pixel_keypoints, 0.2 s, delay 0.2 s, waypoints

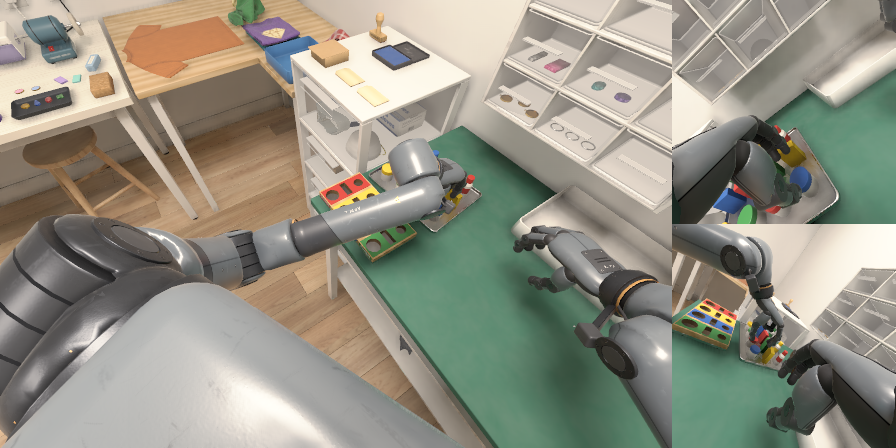R 355 72 524, -5 27 96, -13 -96 26, 44, tips 17 17 124, 26 77 125, 6 77 125, -15 77 121. L 250 -61 679, 13 48 87, -79 58 -20, 44, tips 17 -17 124, 26 -77 125, 6 -77 124, -13 -40 66. Base. Camera 610, 0 -56 -83

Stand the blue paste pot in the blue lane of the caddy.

R750540502t500500500i500499500m500500500r500499500 L614412510592474506613450509t500502500i500499500m500499500r500500500 B500500501
